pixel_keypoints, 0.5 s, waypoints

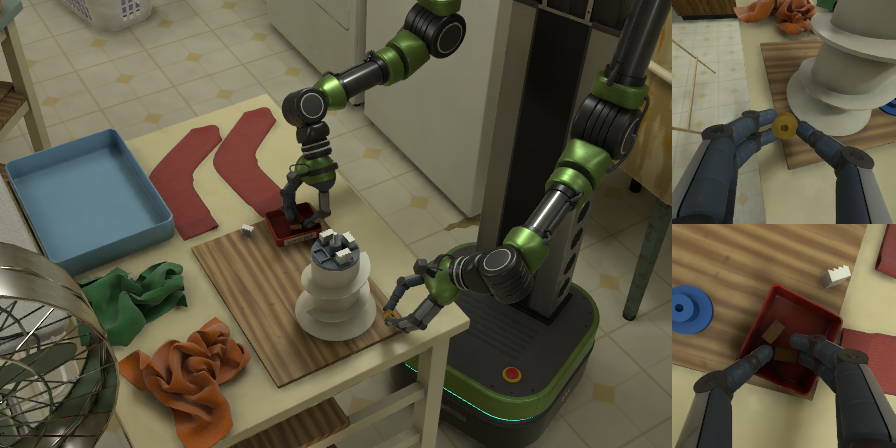R -75 -14 1842, -30 82 49, -78 -51 36, 22, tips 0 -21 145, 12 15 145, -12 21 147. L 107 168 1616, -74 58 33, -22 -68 70, 18, tips 0 20 145, 12 -16 146, -12 -13 145. Base. Camera 1309, 0 -72 -70

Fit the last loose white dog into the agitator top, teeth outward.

R478408494471490494453473495t500497501i500506502m500502500 L608580500555628497558641503t500492498i500507498m500506498 B500500500
